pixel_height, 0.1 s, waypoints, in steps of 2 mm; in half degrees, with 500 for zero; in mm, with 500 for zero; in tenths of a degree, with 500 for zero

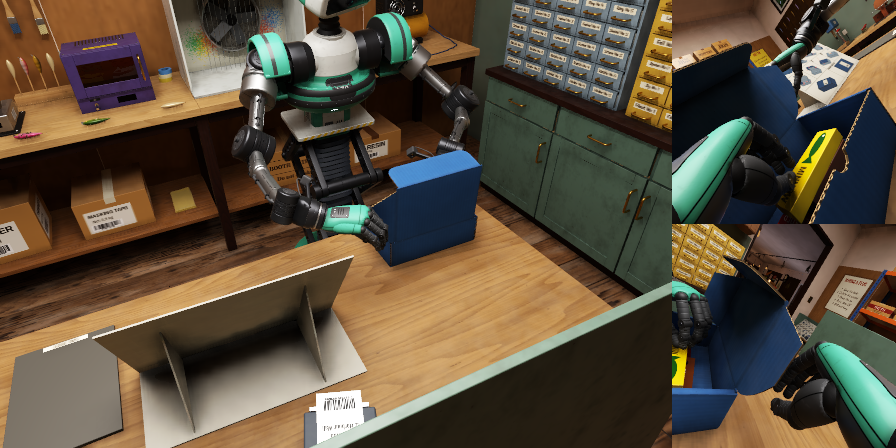R 52 659 855, 54 84 7, 83 -53 -18, 6, tips 15 36 125, 21 57 125, 4 57 125, -13 57 121, -28 59 109. L 182 718 1022, -24 82 -52, 36 57 74, 3, tips 16 -39 123, 21 -57 126, 4 -57 126, -13 -58 122, -27 -60 110. Base. Camera 1584, -4 58 81, 100 6 0

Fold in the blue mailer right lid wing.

R375231463499504498501t500499500i500500500m500500500r500500500l500501500 L421218428501500500523t499523504i500500499l500499500 B500499500
